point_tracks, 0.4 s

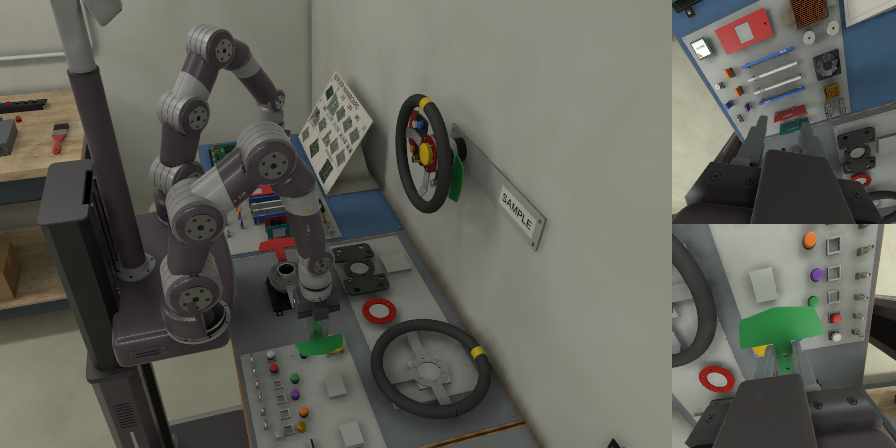R -44 243 1283, -1 80 60, -96 16 -23, 23. L -181 -165 1663, -1 79 62, 97 16 -18, 46. Base. Camera 1951, 2 -79 -61
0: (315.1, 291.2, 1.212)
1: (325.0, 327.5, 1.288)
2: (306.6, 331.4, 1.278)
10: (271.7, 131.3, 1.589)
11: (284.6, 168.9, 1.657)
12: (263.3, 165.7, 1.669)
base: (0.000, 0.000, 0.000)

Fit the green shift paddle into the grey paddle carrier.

0: (296.7, 256.0, 1.296)
1: (302.1, 292.5, 1.371)
2: (294.1, 294.0, 1.366)
